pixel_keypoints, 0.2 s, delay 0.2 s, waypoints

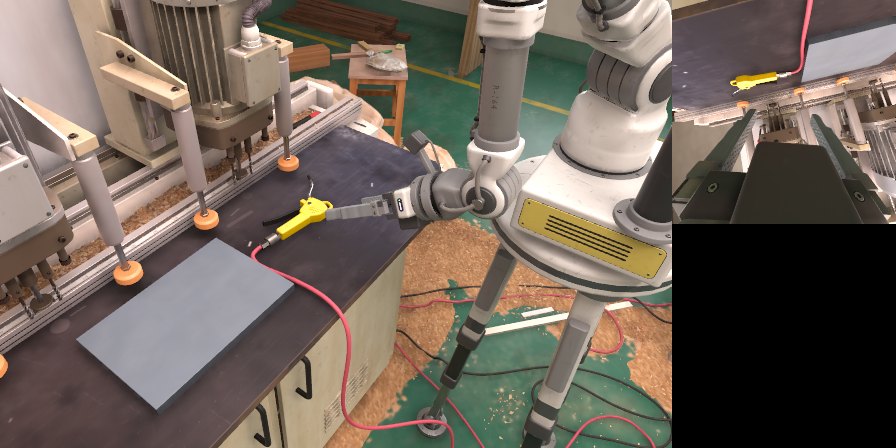R 25 -25 826, -72 8 69, -66 23 -71, 80. Camera 689, 0 -75 -66

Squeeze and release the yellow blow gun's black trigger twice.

R552438528526471528480468542
